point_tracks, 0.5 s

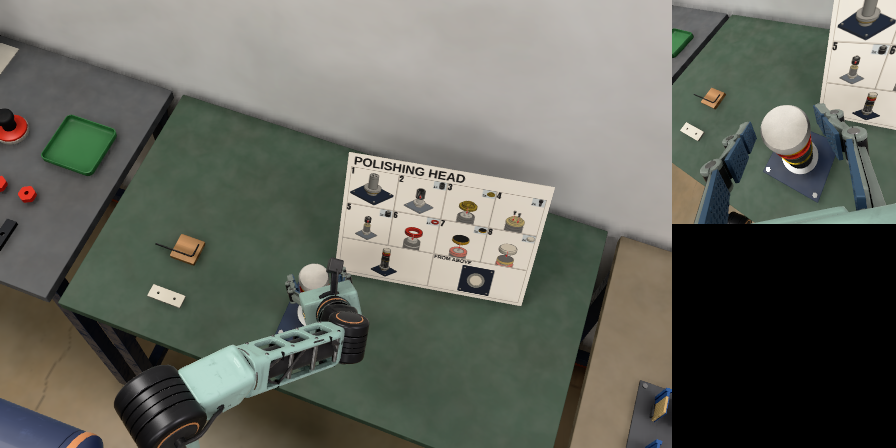R -41 104 1516, -20 -27 94, 96 -25 14, 76. Base. Camera 1614, 0 -48 -88
0: (326.0, 299.5, 1.403)
1: (289.9, 283.2, 1.509)
2: (337.8, 270.4, 1.523)
base: (0.000, 0.000, 0.000)

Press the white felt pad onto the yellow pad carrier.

0: (331.1, 307.5, 1.354)
1: (293.4, 289.9, 1.460)
2: (343.0, 276.6, 1.473)
